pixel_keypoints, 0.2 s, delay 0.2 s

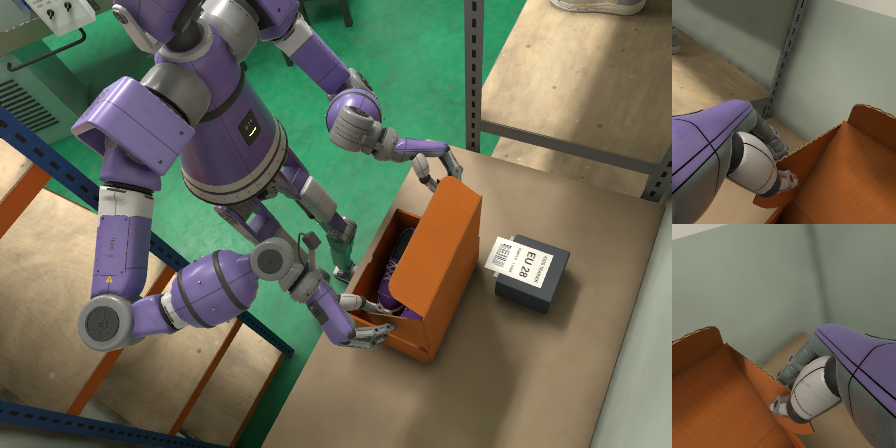R 86 168 855, 90 14 42, 10 86 -49, 5, tips 15 36 125, 22 57 127, 4 54 125, -13 52 122. L 215 -60 945, 49 86 13, -87 49 -3, 5, tips 15 -37 125, 21 -58 126, 3 -56 125, -12 -54 121. Base. Camera 1063, -23 -47 -85

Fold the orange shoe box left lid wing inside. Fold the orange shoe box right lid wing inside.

R490608526554609513554639507t500496500i499509497m500507501r500510500 L569389498598475491613459494t500505499i500491499m500494500r500493501 B500500500
